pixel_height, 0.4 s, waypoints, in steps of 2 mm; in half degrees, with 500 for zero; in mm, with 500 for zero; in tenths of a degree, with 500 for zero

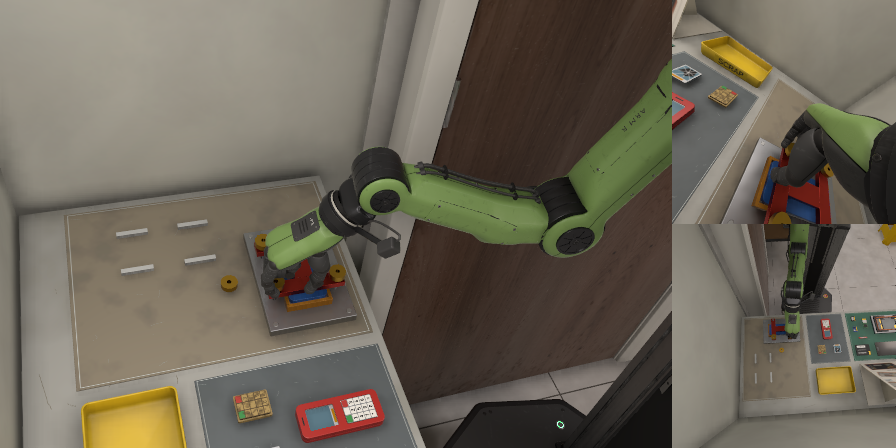R 27 826 605, 0 100 0, -98 0 -20, 21, tips 15 21 124, 15 71 125, 6 44 74, -10 40 66. Base. Camera 1706, 8 74 66, 99 -11 0

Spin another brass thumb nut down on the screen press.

R286276440500508500501t500500500i499503500m500500500r500500500 B500500500
